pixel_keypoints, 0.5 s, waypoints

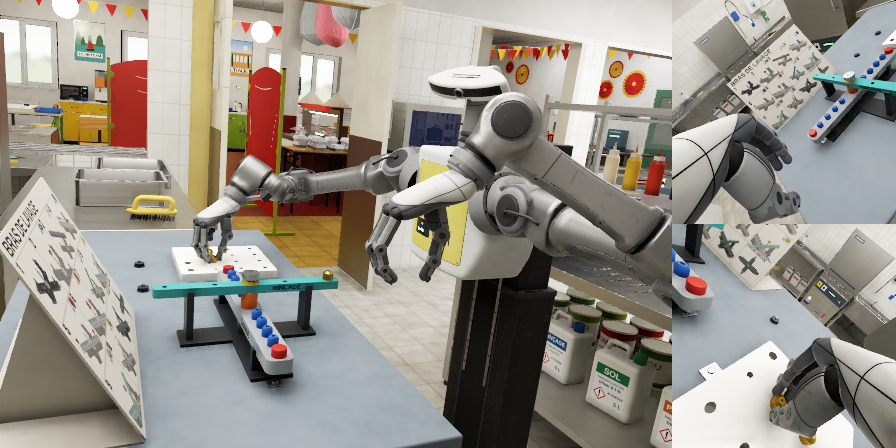R -308 80 1342, -9 97 23, -79 7 -61, 12, tips 16 34 134, 25 63 136, 7 62 135, -11 43 71. L 97 64 742, -8 97 23, 99 5 14, 36, tips 14 -24 134, 25 -77 135, 7 -77 135, -11 -77 131. Base. Camera 440, 9 -97 -23

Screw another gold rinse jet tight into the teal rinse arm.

R378467497380537494373538499t502519494i499491497m499493496r500500494 L579439500589568500547566499t500500500i500500500m500500500r500500500
